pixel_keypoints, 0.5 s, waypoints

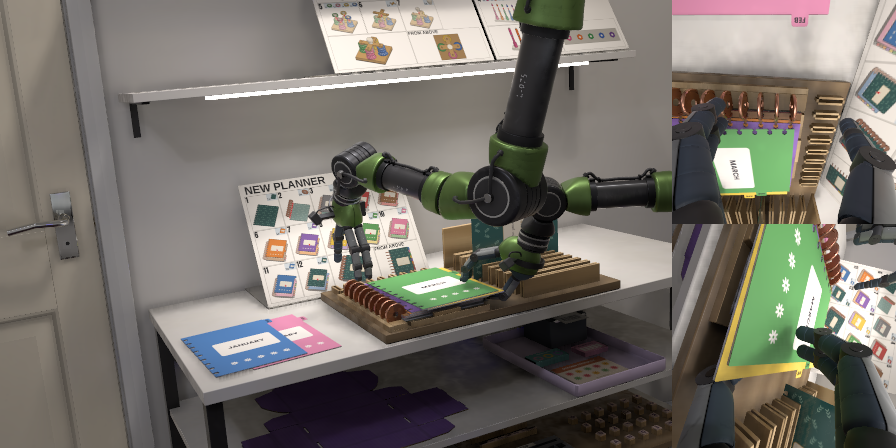R 287 124 1519, -68 51 53, -54 -83 10, 26, tips 0 -22 145, 12 21 147, -12 21 146. L 30 86 1568, 7 97 24, -36 -19 91, 126, tips 0 72 145, 12 -71 147, -12 -71 146. Base. Camera 1295, -8 -98 -21

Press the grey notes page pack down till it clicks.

R684546500642600500631575500t500503499i500500500m500500500 L510490503502559501526584505t500500500i500500500m500500500 B500500500
